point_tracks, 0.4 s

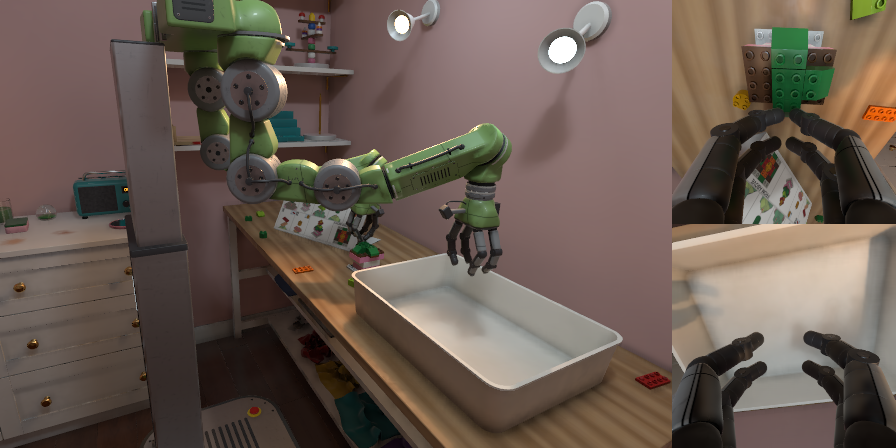R 294 86 891, -3 95 30, -35 -29 89, 41, tips 18 -28 147, 18 29 147, -18 28 146, -18 -28 146. L 83 37 1370, -11 88 47, -87 14 -47, 4, tips 18 13 147, 18 -7 144, -18 -10 147, -18 10 147. Base. Camera 562, 3 -95 -31
0: (476.5, 209.6, 0.854)
1: (478.4, 267.7, 0.864)
2: (460.5, 257.1, 0.918)
3: (0.018, -0.028, 0.147)
4: (0.018, 0.029, 0.147)
5: (-0.018, 0.028, 0.146)
6: (-0.018, -0.028, 0.146)
10: (365.0, 202.0, 1.314)
11: (356.7, 234.6, 1.364)
12: (362.7, 233.5, 1.376)
13: (0.018, 0.013, 0.147)
14: (0.018, -0.007, 0.144)
15: (-0.018, -0.010, 0.147)
16: (-0.018, 0.010, 0.147)
base: (0.000, 0.000, 0.000)

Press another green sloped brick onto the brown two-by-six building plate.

0: (476.6, 209.6, 0.855)
1: (478.5, 267.7, 0.864)
2: (460.6, 257.1, 0.919)
10: (364.1, 208.4, 1.319)
11: (355.3, 240.5, 1.370)
12: (361.6, 239.3, 1.382)
13: (0.019, 0.009, 0.146)
14: (0.018, -0.012, 0.147)
15: (-0.018, -0.008, 0.146)
16: (-0.018, 0.009, 0.146)
